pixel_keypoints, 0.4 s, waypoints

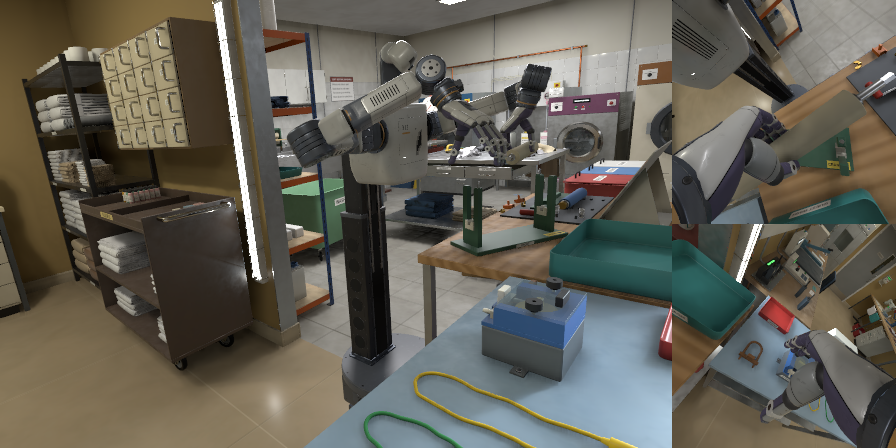R 322 -149 928, 8 96 26, 73 12 -67, 96, tips 15 -12 123, 21 106 124, 4 106 125, -13 107 122, -28 104 102. L 597 -235 1293, 35 94 6, 69 -21 -70, 38, tips 17 -21 124, 21 -74 125, 4 -74 125, -13 -73 122, -28 -88 110. Base. Camera 444, -8 -96 -26

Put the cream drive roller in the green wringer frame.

R638322500615402500663403500t500500500 L663341490681391482669398480t501460484i499523494m501513496r500507498l500500500 B500500500
